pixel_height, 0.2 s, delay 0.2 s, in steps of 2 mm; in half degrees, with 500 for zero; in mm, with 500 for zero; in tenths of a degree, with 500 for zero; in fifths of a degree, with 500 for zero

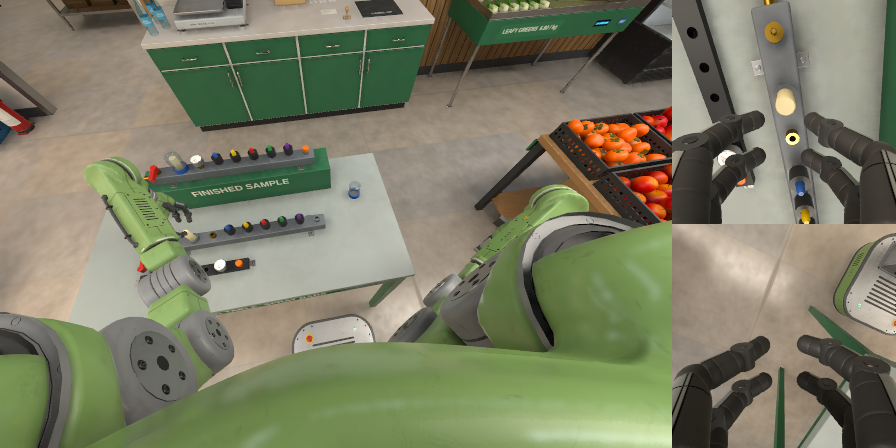R 479 662 261, 0 100 0, -81 0 -58, 22, tips 18 -19 146, 18 19 147, -18 19 146, -18 -19 146. L -517 660 344, 0 100 0, 1 0 100, 33, tips 18 24 147, 18 -25 147, -18 -24 147, -18 24 147. Base. Head -10 62. Camera 1632, 0 88 47, 100 0 0

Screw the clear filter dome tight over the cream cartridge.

R487248485500500500499t500500500i500499500m500500500r500500500 L180225486500500500501t500500500i500500500m500500500r500500500 B511553500 E500500
